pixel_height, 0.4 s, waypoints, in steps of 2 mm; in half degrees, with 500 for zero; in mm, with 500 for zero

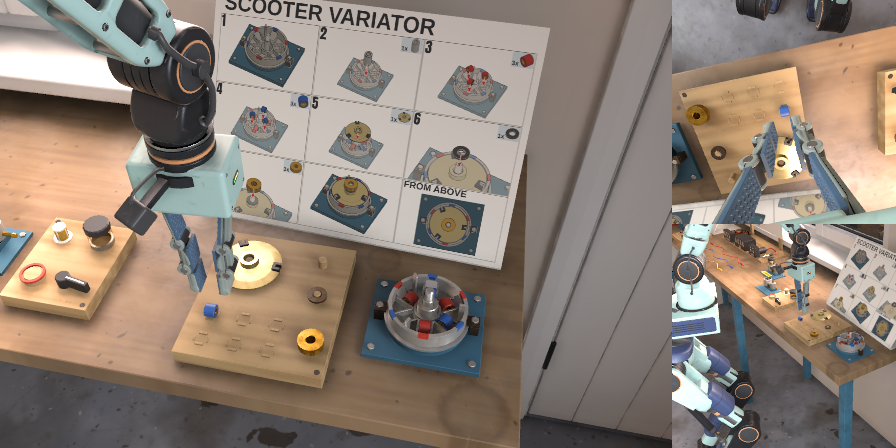R -150 573 496, 0 100 1, -99 0 15, 21. Camera 1415, -1 71 71, 100 1 0

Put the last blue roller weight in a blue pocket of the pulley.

R207277417499506499500
